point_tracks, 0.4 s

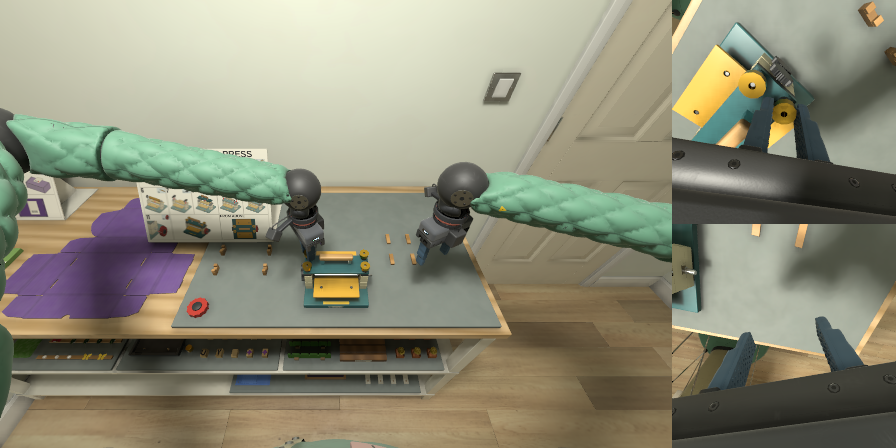R 240 75 639, 0 71 71, 90 -31 31, 65. L -74 75 692, 0 71 71, -52 -60 61, 23. Base. Camera 673, 0 -71 -71
0: (446.7, 218.1, 0.555)
1: (418.2, 259.3, 0.626)
2: (445.1, 247.3, 0.653)
10: (303.2, 219.0, 0.607)
11: (303.7, 245.9, 0.705)
12: (311.0, 256.7, 0.678)
base: (0.000, 0.000, 0.000)

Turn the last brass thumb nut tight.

0: (446.8, 217.8, 0.554)
1: (418.2, 258.9, 0.626)
2: (445.2, 247.0, 0.652)
10: (303.1, 219.2, 0.606)
11: (304.9, 247.6, 0.700)
12: (309.4, 255.4, 0.681)
